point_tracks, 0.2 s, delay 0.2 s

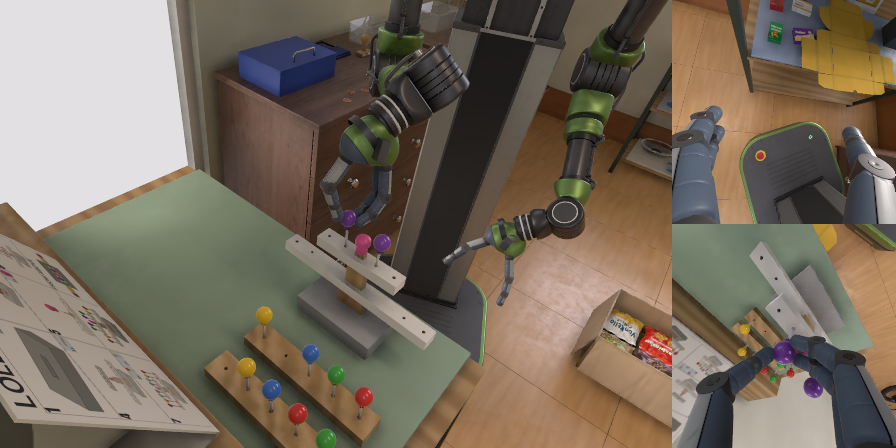R 21 -16 710, -26 89 38, 90 8 42, 17, tips 0 -18 145, 12 15 147, -12 16 147. L 324 127 1060, -53 81 27, -74 -59 32, 126, tips 0 75 145, 12 -74 147, -12 -74 147. Base. Camera 1455, 10 -75 -65
0: (370.6, 139.1, 0.665)
1: (337.8, 211.6, 0.703)
2: (358.9, 213.8, 0.718)
3: (0.000, -0.018, 0.145)
4: (0.012, 0.015, 0.147)
5: (-0.012, 0.016, 0.147)
10: (506.5, 236.4, 1.028)
11: (448.5, 258.3, 1.083)
12: (501.0, 297.7, 1.036)
13: (0.000, 0.075, 0.145)
14: (0.012, -0.074, 0.147)
15: (-0.012, -0.074, 0.147)
base: (0.000, 0.000, 0.000)

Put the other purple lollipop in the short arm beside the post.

0: (370.6, 139.0, 0.665)
1: (333.2, 211.0, 0.699)
2: (363.3, 214.2, 0.721)
3: (0.000, -0.028, 0.145)
4: (0.012, 0.027, 0.147)
5: (-0.012, 0.027, 0.147)
10: (506.5, 236.4, 1.028)
11: (448.5, 258.2, 1.083)
12: (501.0, 297.7, 1.036)
